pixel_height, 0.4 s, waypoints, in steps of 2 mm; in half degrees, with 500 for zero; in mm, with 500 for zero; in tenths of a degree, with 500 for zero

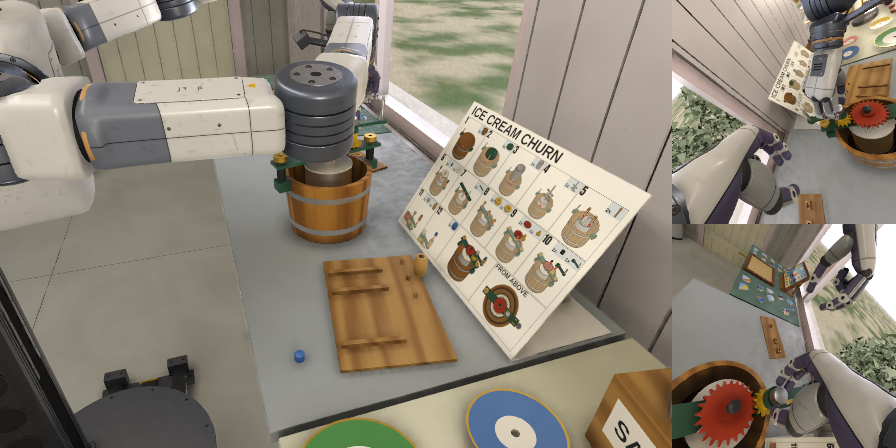R 34 321 940, 1 100 -1, 12 1 99, 27, tips 15 26 124, 24 68 125, 6 67 125, -10 40 62, -21 39 56. L 20 230 1123, 0 100 0, -85 0 53, 34, tips 15 -22 124, 24 -71 125, 6 -71 126, -10 -40 66, -22 -39 59. Base. Camera 1341, 0 53 85, 100 0 0

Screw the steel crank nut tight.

R351116510501433501489t500505500i500497500m500493500r500500504l500500503 L343053556500500500501t500500500i500500500m500500500r500500500l500500499 B500500500
